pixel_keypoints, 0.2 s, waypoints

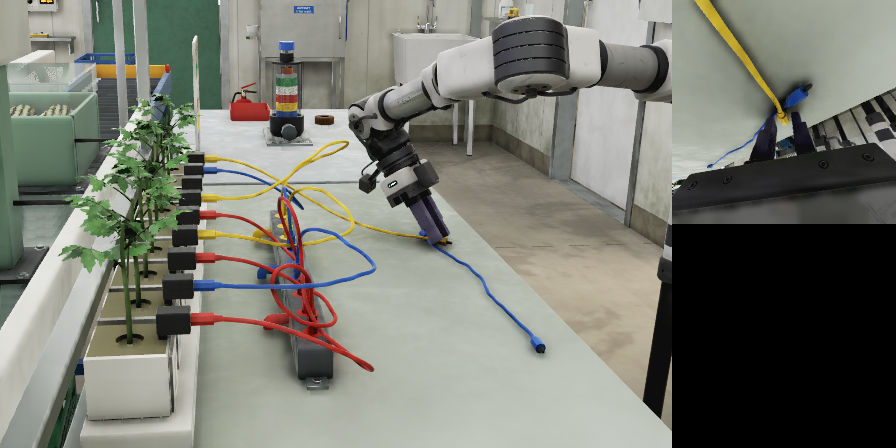R 170 15 1382, 49 87 -2, 47 -24 85, 22. Base. Camera 432, 2 -96 -29

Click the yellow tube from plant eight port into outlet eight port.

R565419500597514507603509493
